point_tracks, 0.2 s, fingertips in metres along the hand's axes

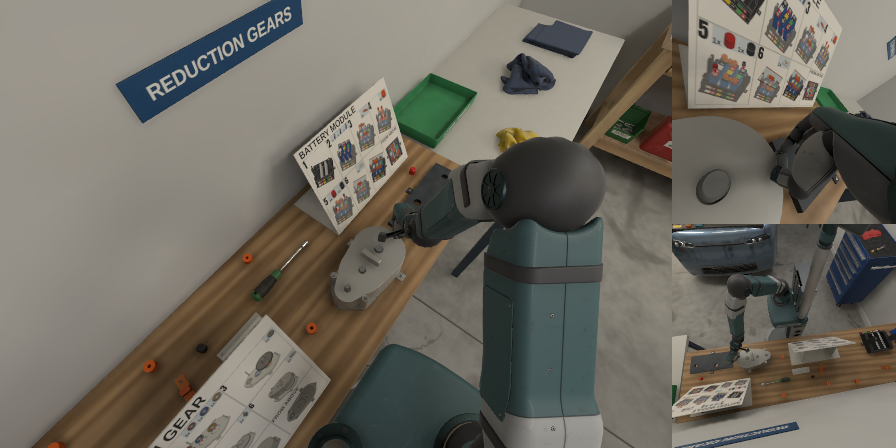R 172 15 887, -6 49 87, 5 -87 49, 0, tips 17 35 106, 19 55 109, 6 45 63. Base. Head 38 59. Camera 841, 0 -51 -86
0: (404.5, 206.0, 0.783)
1: (393.9, 231.1, 0.882)
2: (393.6, 225.1, 0.892)
3 thumb: (0.017, 0.035, 0.106)
4 index: (0.019, 0.055, 0.109)
5 middle: (0.006, 0.045, 0.063)
base: (0.000, 0.000, 0.000)
head: (0.667, 1.031)

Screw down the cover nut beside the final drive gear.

0: (407.6, 207.3, 0.783)
1: (393.5, 231.4, 0.883)
2: (393.8, 225.5, 0.893)
3 thumb: (0.021, 0.053, 0.095)
4 index: (0.023, 0.037, 0.096)
